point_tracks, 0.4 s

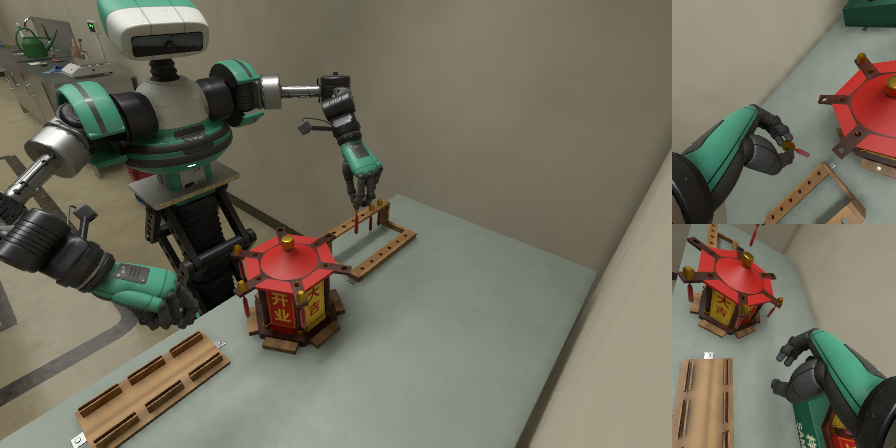R -276 158 584, 1 82 57, 97 -14 18, 28, tips 15 25 124, 24 68 125, 6 68 125, -10 40 66, -21 40 60. L 50 -56 852, 0 84 55, -54 -46 71, 12, tips 14 -34 124, 24 -61 125, 6 -60 124, -10 -43 56, -22 -42 51. Base. Camera 689, -1 -83 -55
0: (143.9, 263.8, 0.516)
1: (151.4, 322.0, 0.580)
2: (182.5, 316.5, 0.588)
3: (0.015, 0.025, 0.124)
4: (0.024, 0.068, 0.125)
5: (0.006, 0.068, 0.125)
6: (-0.010, 0.040, 0.066)
7: (-0.021, 0.040, 0.060)
10: (357.5, 152.2, 0.786)
11: (352.0, 196.9, 0.863)
12: (359.6, 202.4, 0.841)
13: (0.014, -0.034, 0.124)
14: (0.024, -0.061, 0.125)
15: (0.006, -0.060, 0.124)
16: (-0.010, -0.043, 0.056)
17: (-0.022, -0.042, 0.051)
base: (0.000, 0.000, 0.000)

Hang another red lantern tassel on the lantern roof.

0: (143.8, 263.8, 0.516)
1: (151.3, 321.9, 0.580)
2: (182.5, 316.3, 0.589)
10: (352.1, 164.0, 0.701)
11: (348.1, 213.9, 0.773)
12: (353.5, 218.0, 0.758)
13: (0.016, -0.046, 0.120)
14: (0.023, -0.053, 0.122)
15: (0.006, -0.056, 0.123)
